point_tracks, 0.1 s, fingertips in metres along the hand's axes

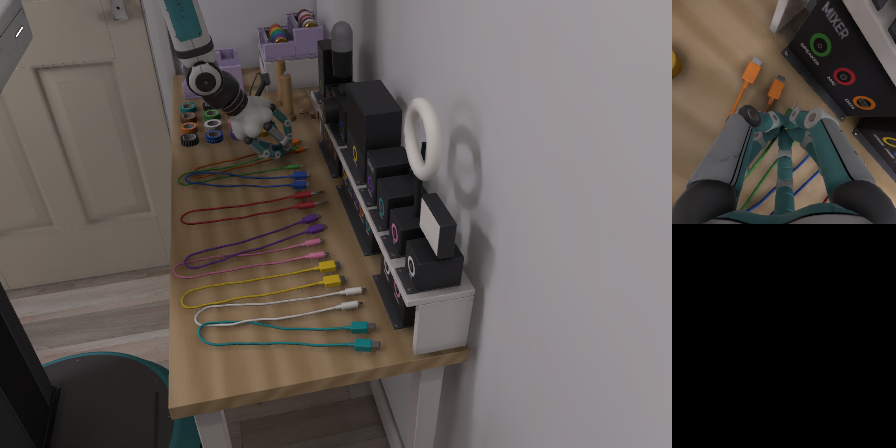R -121 -176 1311, 57 48 66, 16 73 -67, 9, tips 0 -13 145, 10 -4 144, 7 10 144, -6 11 145, -12 -5 144. Base. Camera 682, -2 -80 -60
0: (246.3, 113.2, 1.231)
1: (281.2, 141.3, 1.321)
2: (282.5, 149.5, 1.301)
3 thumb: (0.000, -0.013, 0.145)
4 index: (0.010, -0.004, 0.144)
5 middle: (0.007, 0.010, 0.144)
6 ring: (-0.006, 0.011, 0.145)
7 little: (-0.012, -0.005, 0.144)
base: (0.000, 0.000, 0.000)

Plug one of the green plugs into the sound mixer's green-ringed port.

0: (246.4, 110.9, 1.229)
1: (281.5, 140.5, 1.316)
2: (282.4, 146.1, 1.302)
3 thumb: (0.000, -0.011, 0.144)
4 index: (0.008, -0.003, 0.143)
5 middle: (0.005, 0.007, 0.142)
6 ring: (-0.005, 0.006, 0.143)
7 little: (-0.010, -0.003, 0.143)
